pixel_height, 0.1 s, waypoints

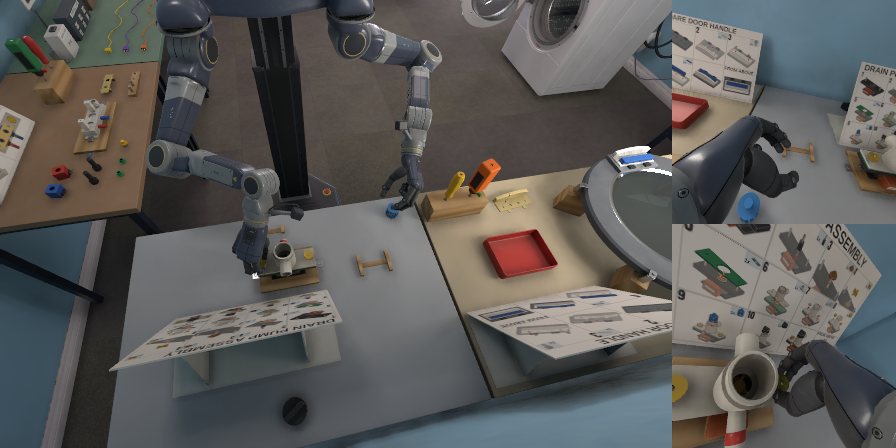R -181 779 329, 1 100 0, -32 0 -95, 16, tips 15 32 124, 23 63 125, 5 63 125, -10 41 57, -21 41 51. L 177 712 499, -60 69 -41, -56 0 83, 36, tips 16 -21 124, 24 -72 125, 7 -72 126, -10 -40 66, -22 -39 59. Base. Camera 863, 3 86 50, 100 -3 0

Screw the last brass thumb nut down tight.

R261261085500501500485t503523491i498489496m500489496r500501499l500500500 L389199152500500500499t501499500i500500500m500499500r500500500l501501500 B500499500
